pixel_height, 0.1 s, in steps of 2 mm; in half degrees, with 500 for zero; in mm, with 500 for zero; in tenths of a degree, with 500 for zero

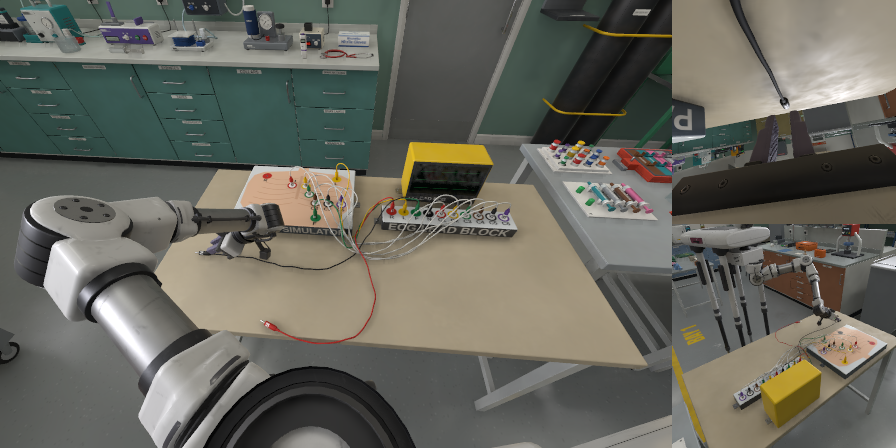R -340 604 470, -80 59 9, -10 2 -99, 17. Base. Camera 1465, 0 74 68, 100 0 0

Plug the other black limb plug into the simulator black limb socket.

R205248424500500500500 B500500500
